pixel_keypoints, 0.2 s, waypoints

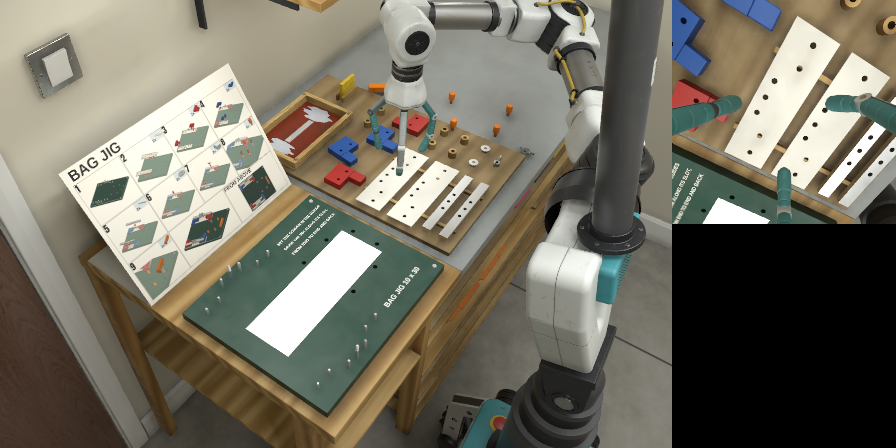R 138 -150 1374, 1 68 73, 81 42 -40, 92, tips 0 -53 199, 45 26 199, -45 26 199. Base. Camera 1004, -1 -68 -73

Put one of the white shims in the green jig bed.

R565344516539394515585425514t500500500i500500500m500500500 B500500500
